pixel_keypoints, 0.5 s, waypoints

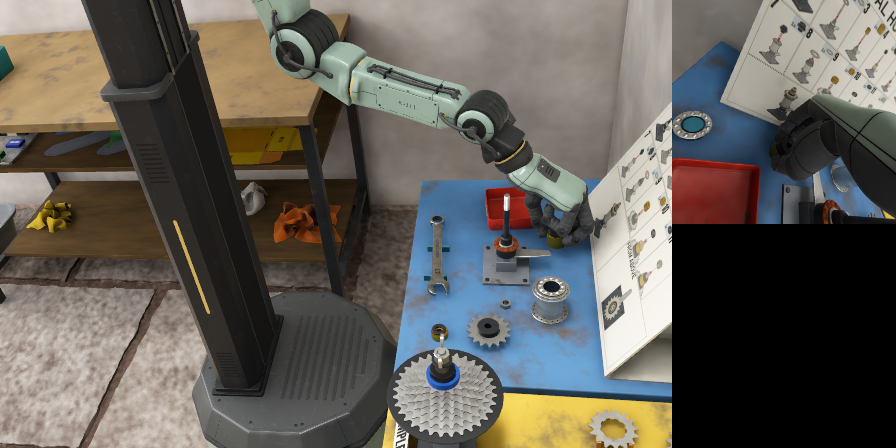R 392 13 1233, 16 77 61, 87 18 -45, 24, tips 20 34 148, 31 76 150, 8 78 150, -14 51 68. Base. Camera 1679, -14 -77 -62

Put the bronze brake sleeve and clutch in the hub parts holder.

R720428500703506501731513499t500498500i500502500m500502500r500499500 B500500500
